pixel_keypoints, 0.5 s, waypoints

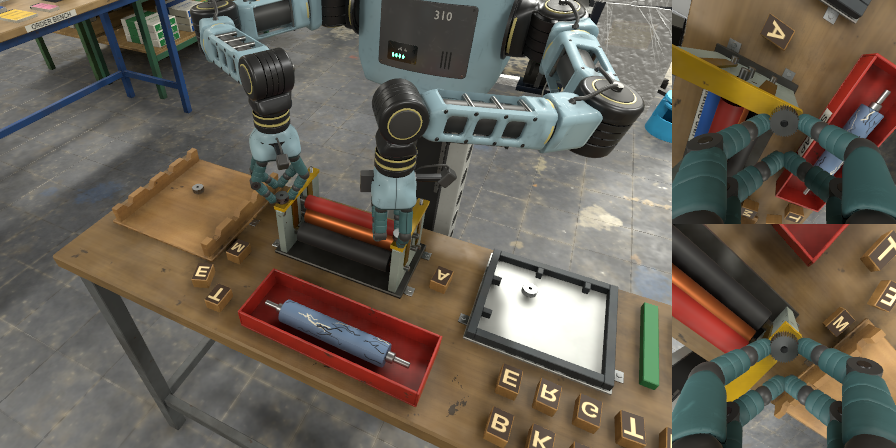R -103 -65 824, 1 74 68, -96 20 -20, 19, tips 18 -17 131, 19 18 131, -19 6 127, -19 -5 127. L 87 15 734, 1 74 67, 0 67 -74, 20, tips 19 18 131, 19 -18 131, -19 -6 127, -19 6 127. Base. Camera 1469, -1 -74 -67

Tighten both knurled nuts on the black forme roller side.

R448365492458455479451444507t500517494i500478490m500489494r500512493 L565413519551504533565499501t500485494i500524489m500510495r500490495 B500500500
